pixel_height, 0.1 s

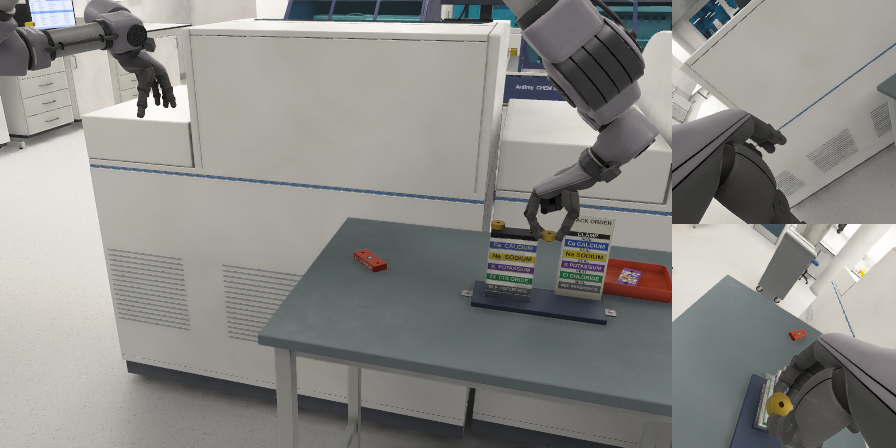R 397 443 1025, 1 100 0, -86 1 51, 19, tips 15 30 123, 22 64 125, 5 62 124, -12 43 56, -28 40 51. L -410 268 1347, 0 100 0, -27 0 -96, 96, tips 15 12 123, 26 -105 124, 5 -106 125, -16 -106 122, -40 -102 103. Base. Camera 628, 0 38 92, 100 1 0

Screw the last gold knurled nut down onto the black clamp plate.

R540218197500451501485t503521493i499488496m500491496r500500500l500500500 L154106360 B500500500
